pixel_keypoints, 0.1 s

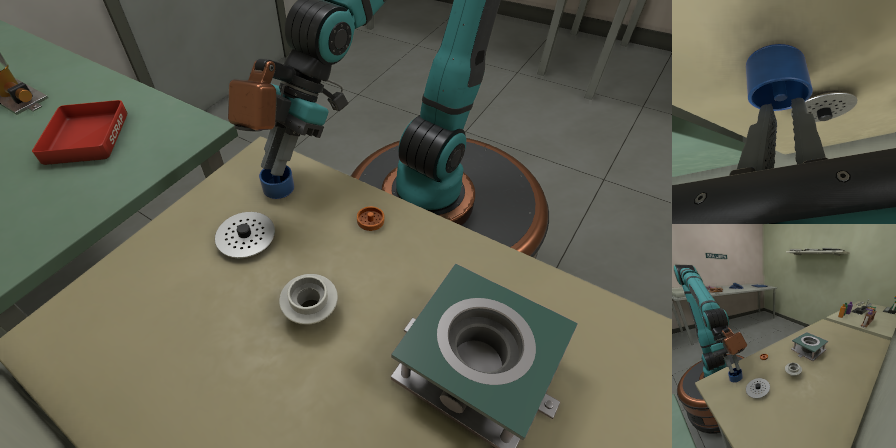R -105 -99 780, -36 88 32, 72 48 -50, 16. Camera 559, -7 -67 -74

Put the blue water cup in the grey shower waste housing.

R461317511431412510445425510
